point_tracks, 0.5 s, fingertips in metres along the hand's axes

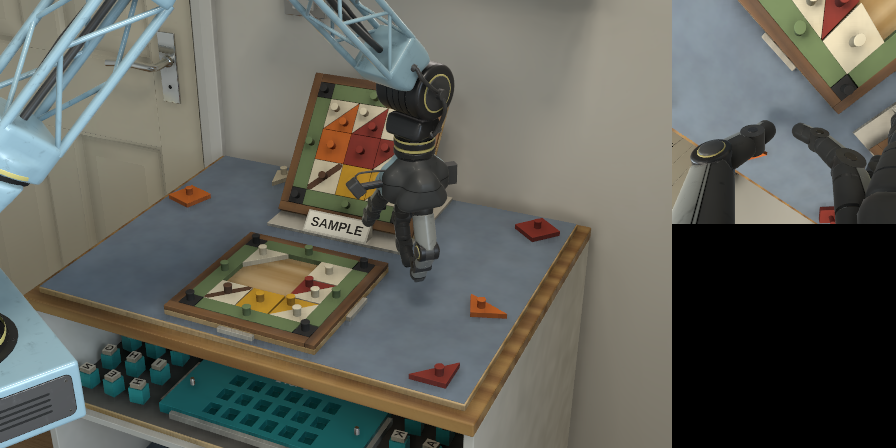R 116 54 1575, 2 88 47, -28 -44 85, 20, tips 0 -23 176, 30 125 157, 0 20 178, -30 122 159. Base. Camera 864, -2 -88 -47
0: (412.8, 187.2, 1.519)
1: (416.5, 265.0, 1.558)
2: (407.4, 252.5, 1.592)
3 thumb: (0.000, -0.023, 0.176)
4 index: (0.030, 0.125, 0.157)
5 middle: (0.000, 0.020, 0.178)
6 ring: (-0.030, 0.122, 0.159)
base: (0.000, 0.000, 0.000)

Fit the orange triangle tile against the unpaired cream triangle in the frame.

0: (480.4, 202.7, 1.479)
1: (479.8, 282.4, 1.518)
2: (474.7, 268.5, 1.553)
6 ring: (-0.030, 0.126, 0.156)
